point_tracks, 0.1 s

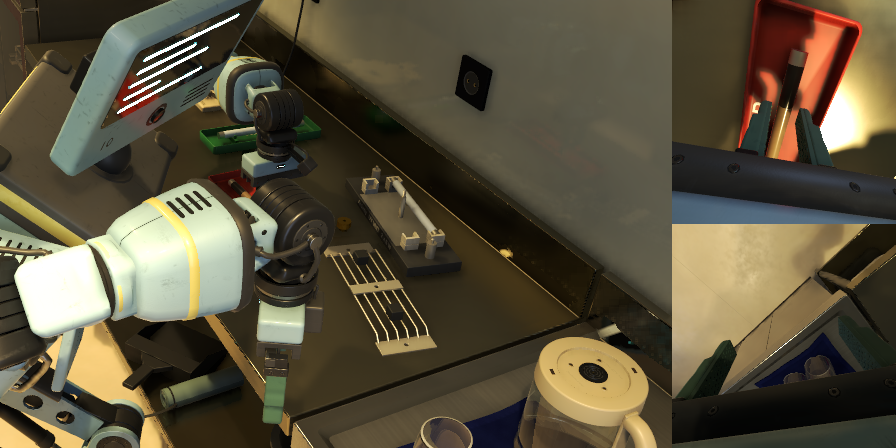R -69 173 981, -11 84 53, -1 -53 85, 110. L -126 -26 1631, -11 85 52, -82 22 -53, 27. Base. Camera 881, 11 -84 -53
0: (282.7, 289.9, 0.918)
1: (271.7, 414.8, 0.926)
2: (277.6, 337.4, 1.037)
10: (273.6, 153.1, 1.569)
11: (258.2, 211.8, 1.619)
12: (279.5, 206.6, 1.644)
base: (0.000, 0.000, 0.000)

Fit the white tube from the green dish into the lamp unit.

0: (282.6, 289.9, 0.918)
1: (271.7, 414.9, 0.926)
2: (277.6, 337.4, 1.036)
10: (274.5, 138.5, 1.578)
11: (259.7, 197.4, 1.629)
12: (280.4, 191.8, 1.655)
